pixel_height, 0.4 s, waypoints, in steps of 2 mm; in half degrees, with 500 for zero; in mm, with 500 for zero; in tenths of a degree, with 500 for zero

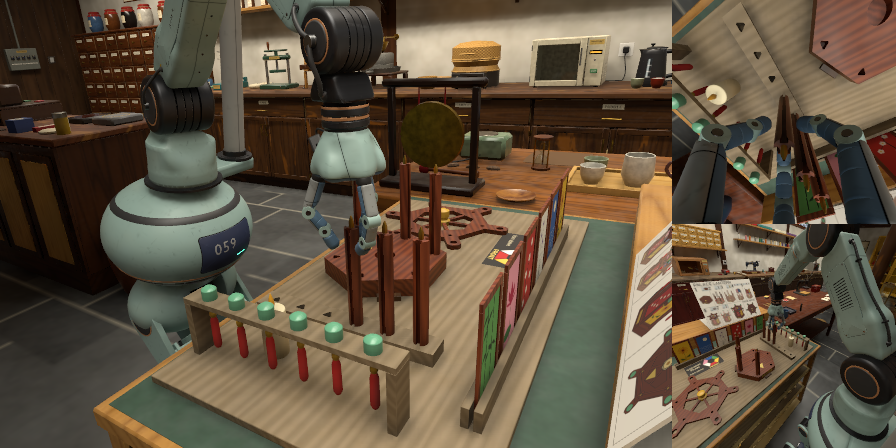R 7 247 590, 0 100 0, 100 0 -4, 34, tips 0 -25 146, 22 13 146, -22 12 146. Base. Camera 1212, -2 36 93, 100 6 0

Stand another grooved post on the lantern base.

R351237483500500500469t500511500i490494500m511494500
